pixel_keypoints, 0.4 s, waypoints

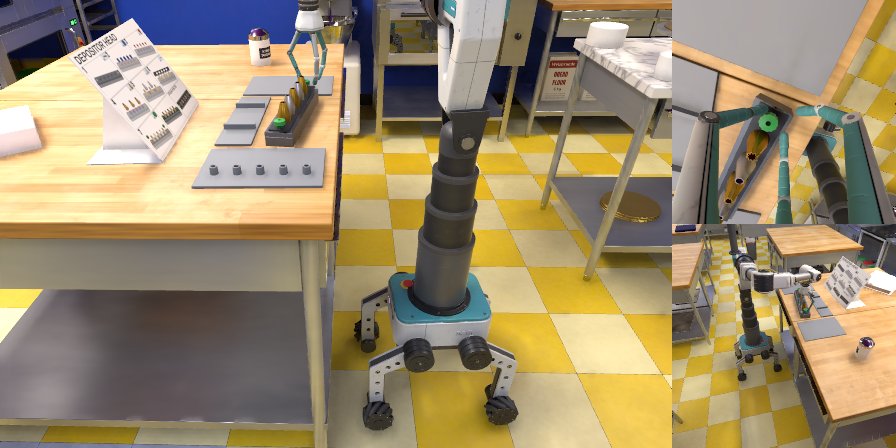R -77 -463 1512, 2 83 55, 98 9 -17, 48, tips 0 -35 201, 24 14 199, -24 14 199. Base. Camera 1438, -2 -83 -56

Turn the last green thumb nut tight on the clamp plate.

R481224494474282494492283495t500505499i499500500m501500500 B500500500
